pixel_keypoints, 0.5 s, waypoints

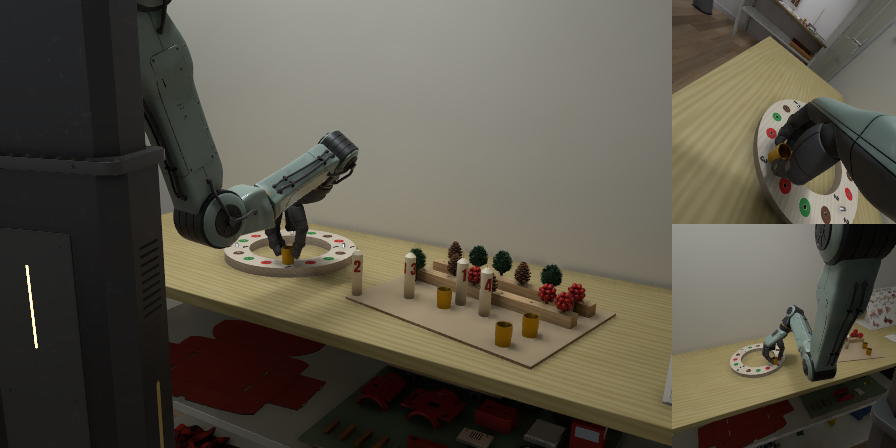R -107 56 1492, -1 96 26, -78 -17 61, 22, tips 19 35 148, 31 76 150, 8 76 150, -13 48 77. Base. Camera 506, 1 -96 -26

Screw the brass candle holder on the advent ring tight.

R450458500452538500451533500t502511497i499494498m499493497r500501494 B500500500
